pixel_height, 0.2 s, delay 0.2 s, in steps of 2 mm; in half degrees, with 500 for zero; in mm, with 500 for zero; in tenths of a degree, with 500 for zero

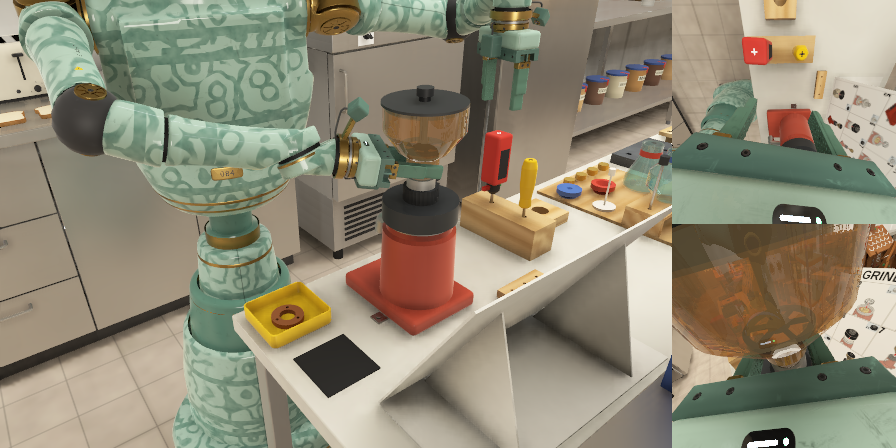R 137 325 772, 98 18 13, 13 0 -99, 52. L 295 273 949, 0 100 -3, 36 -2 -93, 72. Base. Camera 1374, -2 49 87, 100 3 0

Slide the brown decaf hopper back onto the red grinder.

R427167522500500500490 L500097551 B500500500
